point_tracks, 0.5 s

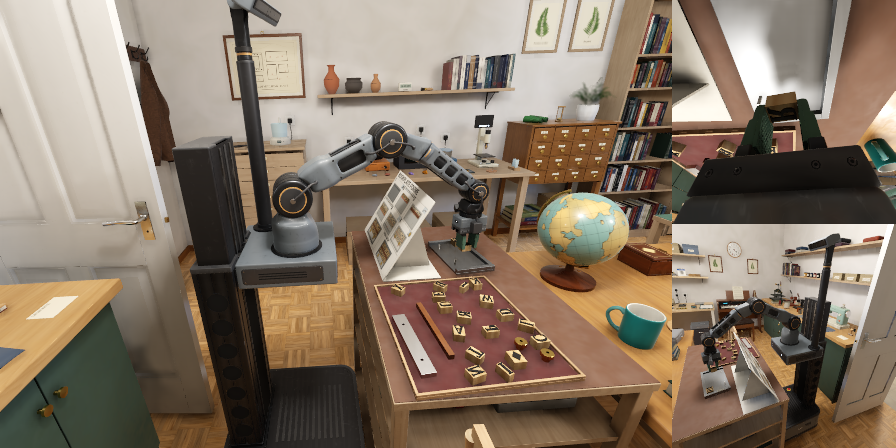R 445 67 1097, 4 93 37, 97 -12 20, 33. Base. Camera 574, -3 -93 -38
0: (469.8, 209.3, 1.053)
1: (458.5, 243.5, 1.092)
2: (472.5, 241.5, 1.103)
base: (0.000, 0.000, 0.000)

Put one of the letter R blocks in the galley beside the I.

0: (465.1, 204.8, 1.142)
1: (455.6, 236.3, 1.184)
2: (467.5, 235.0, 1.190)
